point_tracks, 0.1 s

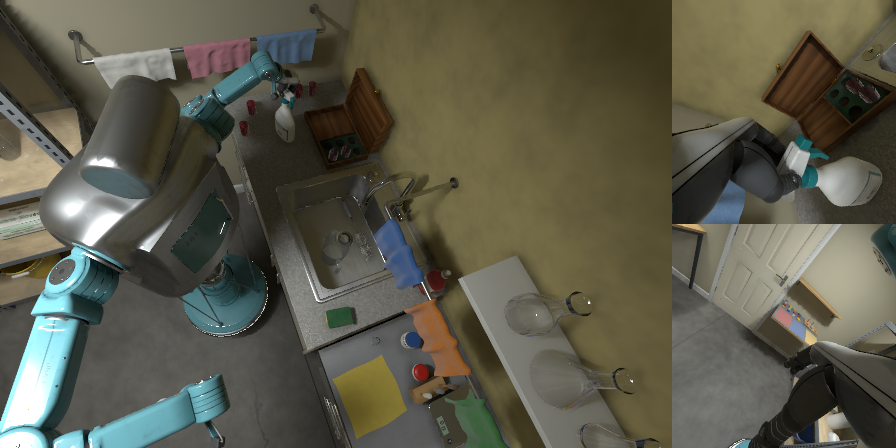R -372 442 790, -15 40 91, -97 14 -22, 96, tips 15 -12 123, 21 106 124, 4 106 125. L -194 -512 1285, -28 18 94, -83 45 -34, 17, tips 17 -30 124, 20 -63 126, 4 -62 125. Base. Camera 1278, 15 -39 -91
0: (163.3, 414.4, 0.681)
1: (205.1, 401.7, 0.802)
2: (153.3, 414.1, 0.777)
3: (0.015, -0.012, 0.123)
4: (0.021, 0.106, 0.124)
5: (0.004, 0.106, 0.125)
10: (290.1, 72.9, 1.172)
11: (281.1, 93.1, 1.279)
12: (289.5, 90.1, 1.291)
13: (0.017, -0.030, 0.124)
14: (0.020, -0.063, 0.126)
15: (0.004, -0.062, 0.125)
base: (0.000, 0.000, 0.000)

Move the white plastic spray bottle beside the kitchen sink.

0: (163.0, 414.8, 0.681)
1: (204.9, 402.0, 0.802)
2: (153.1, 414.4, 0.777)
10: (292.5, 79.2, 1.157)
11: (285.8, 97.8, 1.269)
12: (291.1, 96.5, 1.275)
13: (0.017, -0.066, 0.107)
14: (0.019, -0.037, 0.114)
15: (0.005, -0.048, 0.119)
